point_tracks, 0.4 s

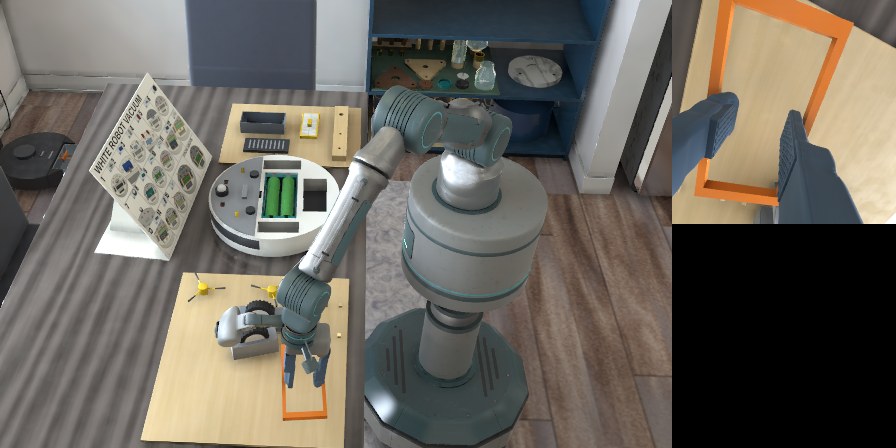R -86 309 1544, -12 74 66, -99 -4 -13, 41. Base. Camera 2103, 2 -74 -67
0: (297.1, 339.0, 1.464)
1: (307.2, 377.7, 1.548)
2: (277.0, 377.2, 1.540)
base: (0.000, 0.000, 0.000)

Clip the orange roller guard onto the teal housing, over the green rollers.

0: (292.1, 294.3, 1.509)
1: (303.0, 334.3, 1.593)
2: (271.8, 333.4, 1.585)
